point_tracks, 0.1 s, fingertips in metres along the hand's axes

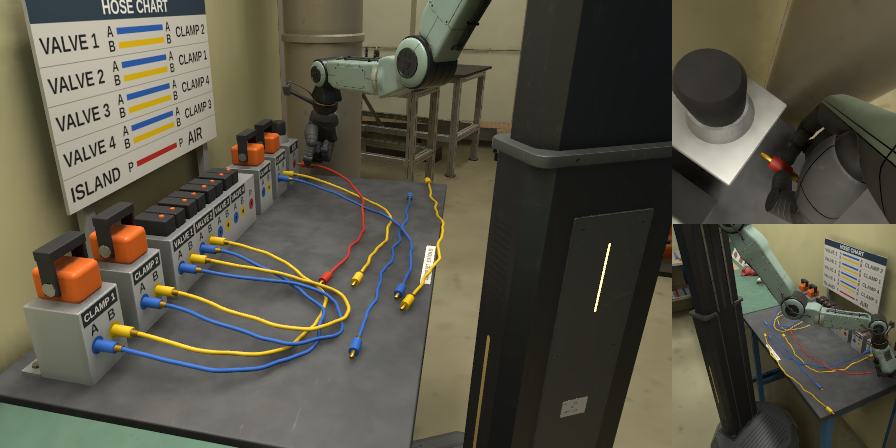R -72 -151 1440, -21 98 -2, 11 4 99, 1, tips 24 42 129, 25 69 130, 8 54 75, -13 52 67. Base. Camera 462, 0 -92 -39
0: (317.5, 124.3, 1.443)
1: (307.7, 166.8, 1.430)
2: (308.9, 167.9, 1.451)
3 thumb: (0.024, 0.042, 0.129)
4 index: (0.025, 0.069, 0.130)
5 middle: (0.008, 0.054, 0.075)
6 ring: (-0.013, 0.052, 0.067)
base: (0.000, 0.000, 0.000)

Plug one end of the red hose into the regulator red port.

0: (315.6, 124.2, 1.444)
1: (306.1, 166.8, 1.431)
2: (307.3, 167.8, 1.451)
3 thumb: (0.026, 0.051, 0.124)
4 index: (0.027, 0.060, 0.125)
6 ring: (-0.014, 0.052, 0.067)
